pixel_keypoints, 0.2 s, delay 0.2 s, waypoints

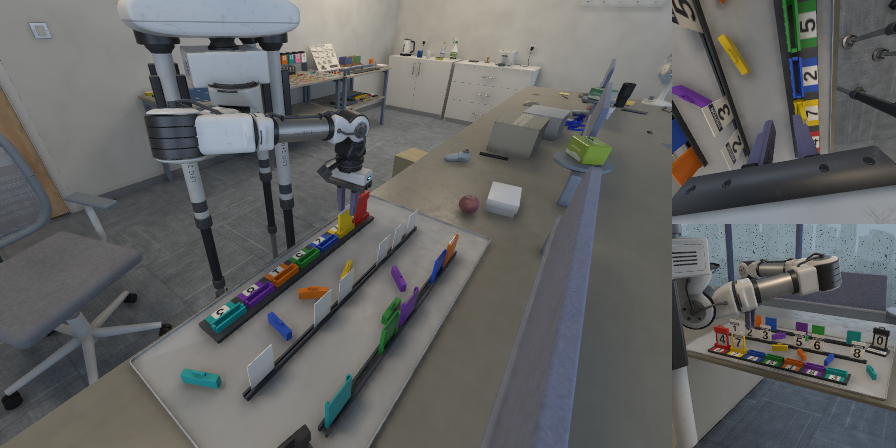R 30 -42 835, -2 82 57, -84 -32 43, 26. Base. Camera 567, 2 -83 -56

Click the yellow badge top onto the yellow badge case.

R514455412520520423503514415 B499500500
